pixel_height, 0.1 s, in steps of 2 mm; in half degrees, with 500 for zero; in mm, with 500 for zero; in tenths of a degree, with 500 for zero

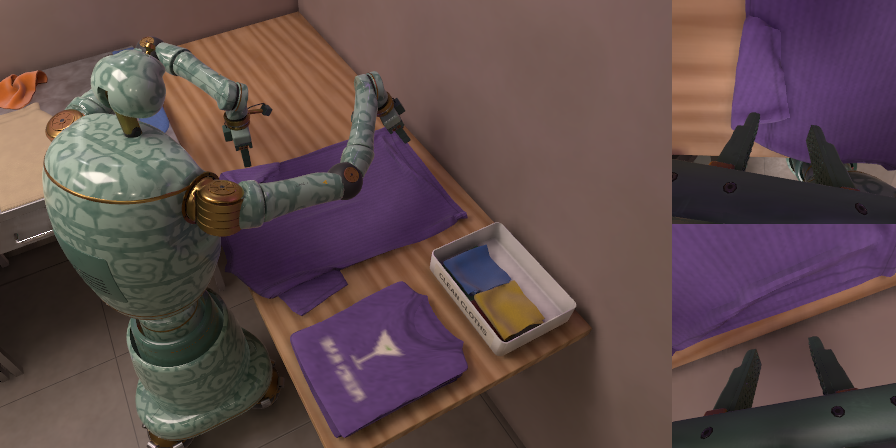R 161 1048 1229, 49 86 13, -25 0 97, 51. L -295 1052 1147, 0 100 1, 26 1 -96, 50. Base. Camera 1984, -3 77 64, 100 3 0

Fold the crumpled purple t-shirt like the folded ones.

R402131468 L245155466 B500500514
